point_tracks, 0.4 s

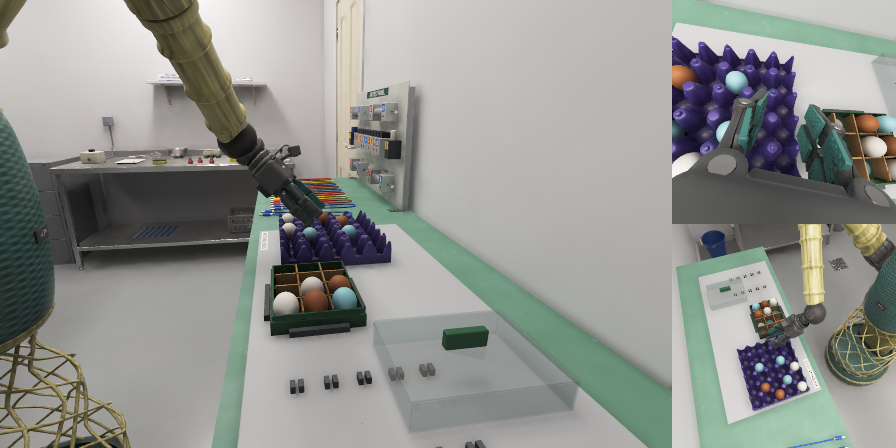R -56 -30 819, 71 69 18, -6 31 -95, 50. Base. Camera 355, 0 -95 -30
0: (273.2, 173.7, 0.798)
1: (312.7, 206.2, 0.852)
2: (309.0, 214.4, 0.786)
base: (0.000, 0.000, 0.000)

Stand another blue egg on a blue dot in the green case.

0: (275.3, 175.8, 0.857)
1: (309.6, 204.7, 0.927)
2: (311.6, 211.8, 0.861)
base: (0.000, 0.000, 0.001)
